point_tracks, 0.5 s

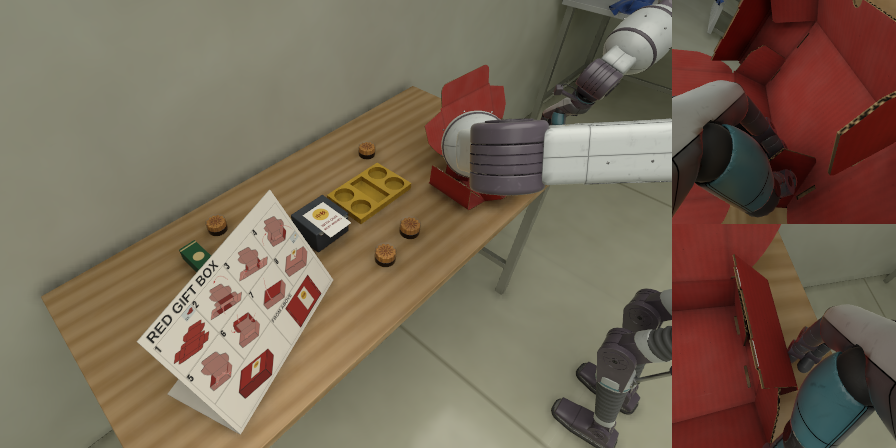R 660 -243 1357, -11 89 44, 1 -44 90, 108, tips 21 -6 153, 29 123 155, 6 121 154. L 392 -167 1352, -23 44 87, -70 54 -47, 0, tips 23 -53 150, 28 -71 154, 7 -67 151. Base. Camera 1697, -4 -69 -72
0: (557.9, 107.2, 1.304)
1: (554.1, 151.7, 1.300)
2: (536.7, 140.2, 1.414)
3: (0.021, -0.006, 0.153)
4: (0.029, 0.123, 0.155)
5: (0.006, 0.121, 0.154)
10: (480.2, 146.8, 1.248)
11: (458.3, 171.1, 1.347)
12: (461.9, 168.0, 1.357)
13: (0.023, -0.053, 0.150)
14: (0.028, -0.071, 0.154)
15: (0.007, -0.067, 0.151)
base: (0.000, 0.000, 0.000)

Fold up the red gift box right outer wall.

0: (563.2, 121.1, 1.278)
1: (553.5, 167.1, 1.319)
2: (536.6, 141.1, 1.410)
3: (0.021, -0.009, 0.153)
4: (0.030, 0.124, 0.155)
5: (0.006, 0.126, 0.154)
10: (479.2, 150.4, 1.258)
11: (457.6, 174.7, 1.357)
12: (461.3, 171.7, 1.366)
13: (0.025, -0.077, 0.139)
14: (0.029, -0.050, 0.145)
15: (0.007, -0.062, 0.149)
